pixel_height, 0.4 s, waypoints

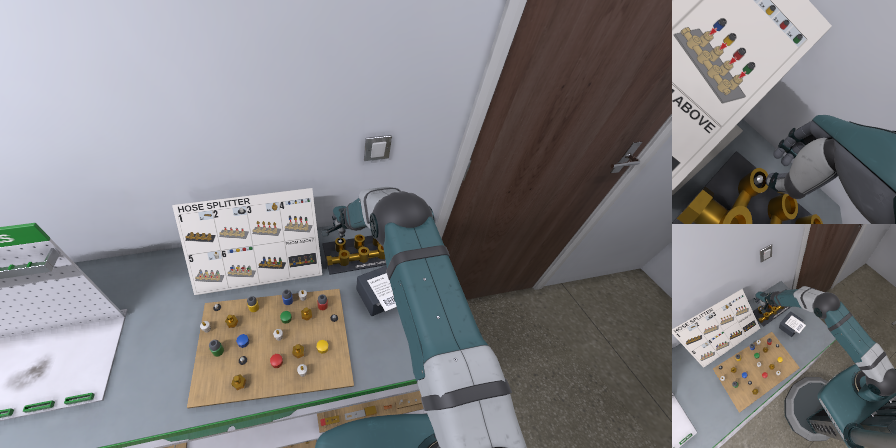R 14 819 747, -2 100 9, -19 -10 98, 21, tips 15 29 124, 24 65 125, 6 65 126. Base. Camera 928, 0 73 69, 100 0 0

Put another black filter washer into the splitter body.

R336205229499498499501t500500501i500500500m500501500 B500500500
